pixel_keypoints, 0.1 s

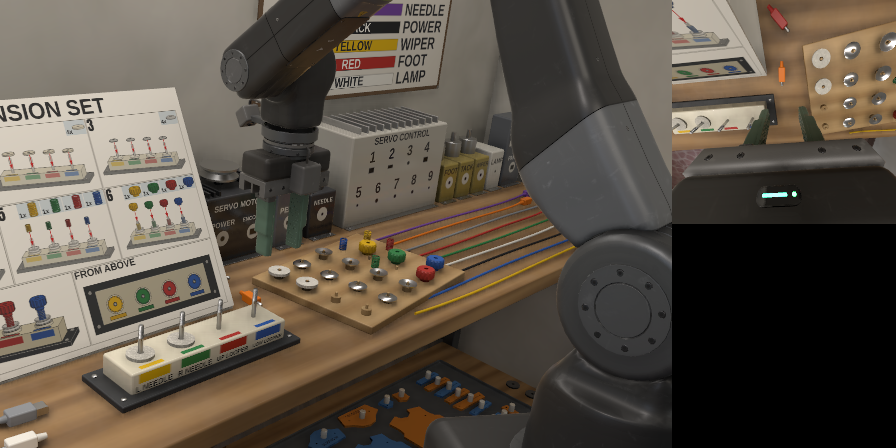R -72 22 1039, -11 93 34, 68 -17 71, 41. Base. Camera 492, 11 -93 -34

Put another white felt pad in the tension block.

R472390540446526540479514538 B500500500
